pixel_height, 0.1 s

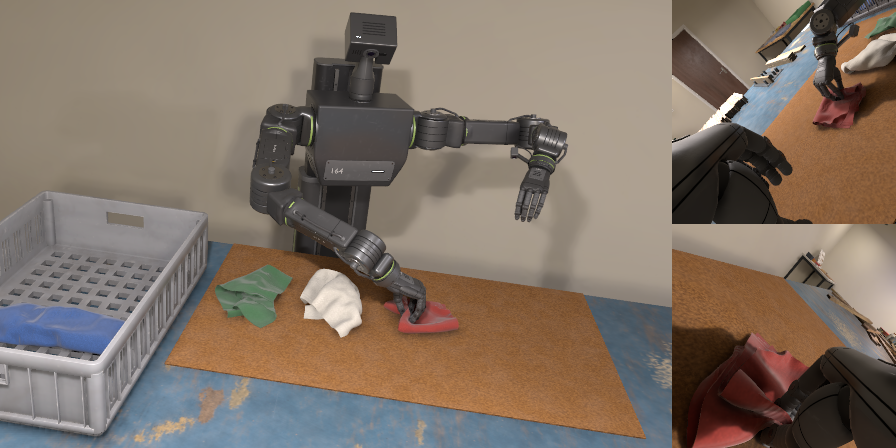R 246 791 1295, 16 99 2, 98 -16 13, 1, tips 12 26 106, 18 39 104, 3 42 106, -11 39 102, -23 39 92. L 517 620 1519, -7 99 -15, 41 17 90, 40, tips 13 -13 104, 18 -66 105, 3 -65 105, -11 -66 102, -23 -68 92. Base. Camera 807, 4 41 91, 99 -10 0

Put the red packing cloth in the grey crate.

R412308028500500499499t503528489i498488494m500494497r500501500l500501500 L521213187t500500500i500500501m500500500r501500499l500500500
